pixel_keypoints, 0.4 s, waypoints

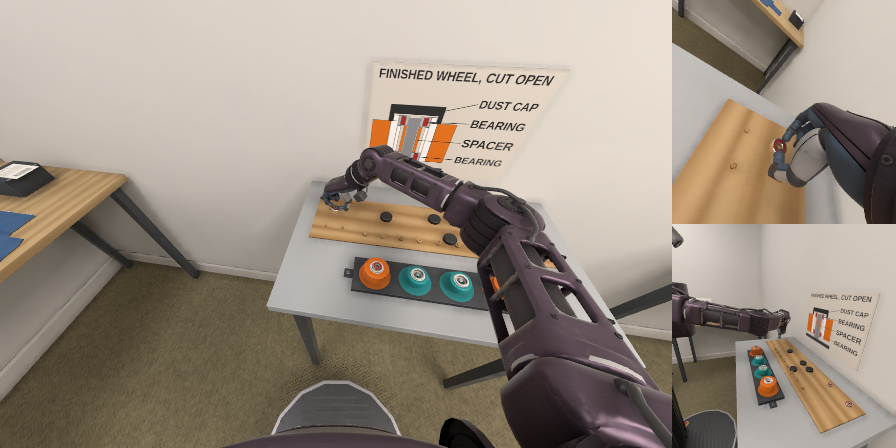R -1 -47 650, 0 66 75, -90 -32 28, 8, tips 15 23 91, 15 52 92, 5 36 57, -8 33 51, -18 33 46. Base. Camera 1361, 0 -66 -75

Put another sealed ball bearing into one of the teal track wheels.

R528443387527499405520495402t500505498i501494497m500501497r500501497l500501498 B500500500
